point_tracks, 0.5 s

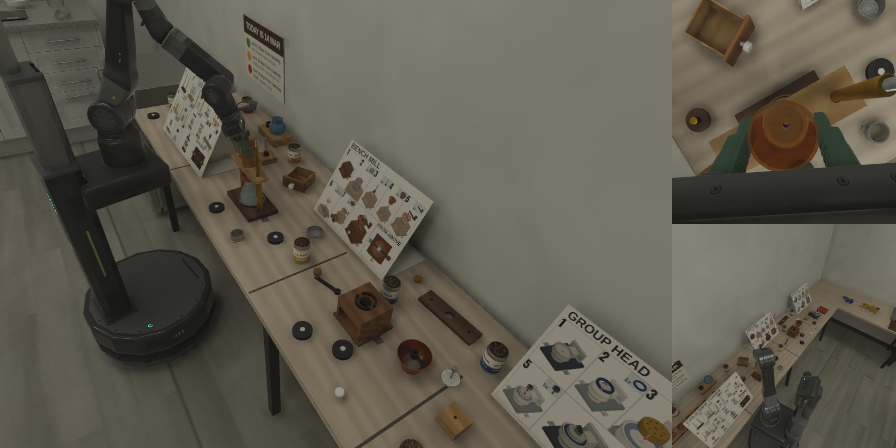R -302 -258 1446, 31 70 65, 15 64 -76, 56. Base. Camera 982, 7 -77 -64
0: (231.4, 118.8, 1.369)
1: (247.8, 143.1, 1.475)
2: (247.5, 154.1, 1.418)
base: (0.000, 0.000, 0.000)

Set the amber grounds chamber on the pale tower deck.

0: (232.0, 123.6, 1.380)
1: (248.2, 148.2, 1.482)
2: (248.0, 157.8, 1.433)
